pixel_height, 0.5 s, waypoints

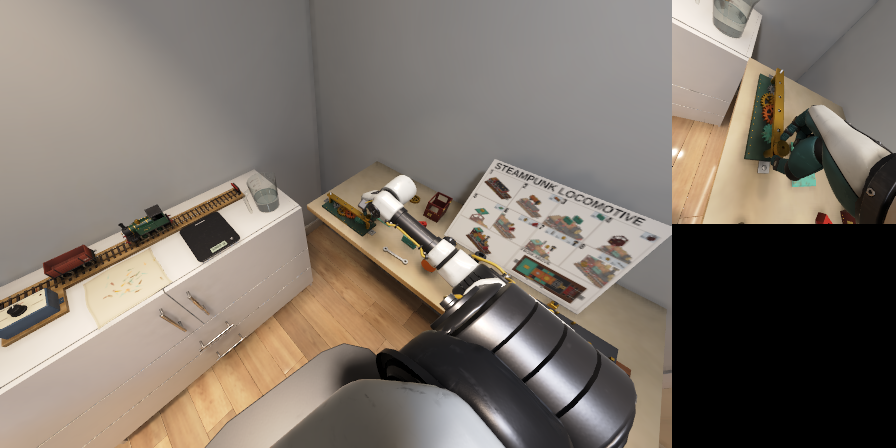R 117 604 575, 0 100 0, -41 0 91, 16, tips 16 25 124, 15 68 125, 7 45 69, -10 42 62, -22 41 56. Base. Head -34 48. Camera 677, 0 75 67, 100 0 0

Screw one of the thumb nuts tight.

R367216072500500500484t487512500i513487499m500500499r500500500l500500500 B500500500
